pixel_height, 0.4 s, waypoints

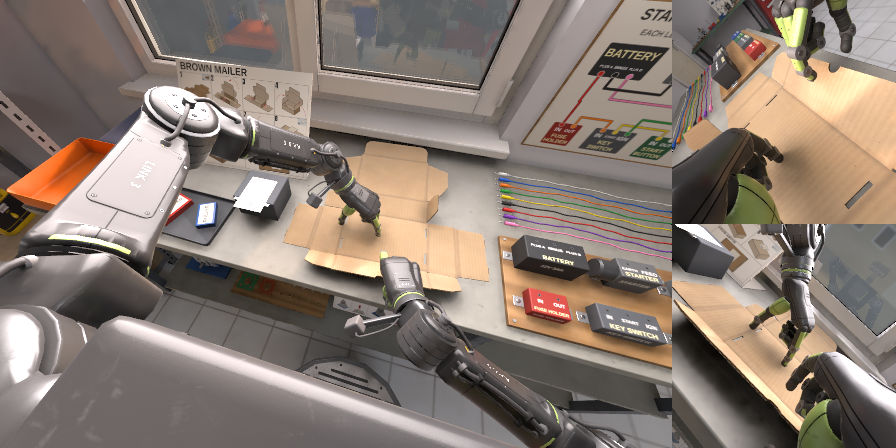R 112 554 240, 1 95 30, -4 -30 95, 41, tips 15 8 117, 15 85 118, 6 44 75, -10 40 67, -22 39 60. L 71 580 406, 3 100 1, -92 3 39, 66, tips 19 11 123, 15 -95 126, 6 -44 74, -10 -40 66, -22 -39 60. Base. Head 16 54. Camera 595, 0 81 58, 100 0 0

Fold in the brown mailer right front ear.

R385274029500492501500t500501500i500500500m500500500r500501500l500500500 L360231001499502503498t499497501i505499500m500500500r500500501l500500500 B500500500
